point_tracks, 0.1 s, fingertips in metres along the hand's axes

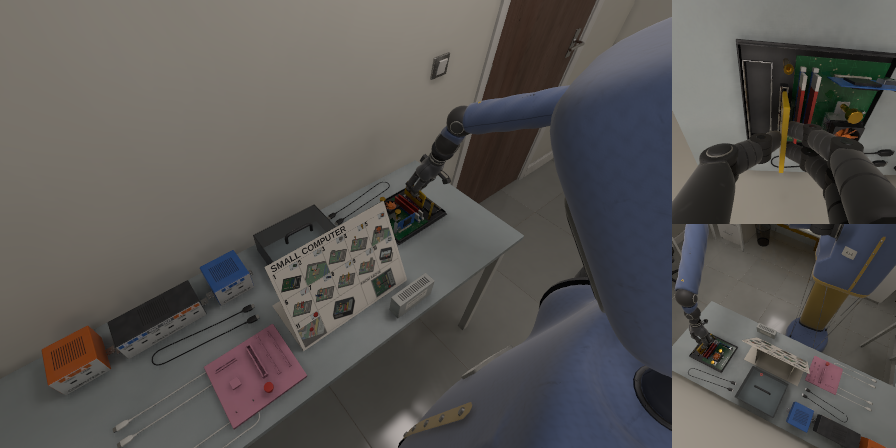R 311 -135 1405, -18 48 86, -80 44 -42, 1, tips 0 -13 176, 15 11 178, -15 11 177. Base. Camera 1065, -3 -67 -74
0: (428.6, 169.0, 1.302)
1: (417.9, 186.9, 1.410)
2: (414.0, 189.1, 1.401)
3 thumb: (0.000, -0.013, 0.176)
4 index: (0.015, 0.011, 0.178)
5 middle: (-0.015, 0.011, 0.177)
base: (0.000, 0.000, 0.000)

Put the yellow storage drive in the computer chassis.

0: (428.9, 169.2, 1.303)
1: (418.2, 187.2, 1.410)
2: (414.5, 189.2, 1.402)
3 thumb: (0.000, 0.004, 0.168)
4 index: (0.015, -0.003, 0.171)
5 middle: (-0.015, -0.002, 0.172)
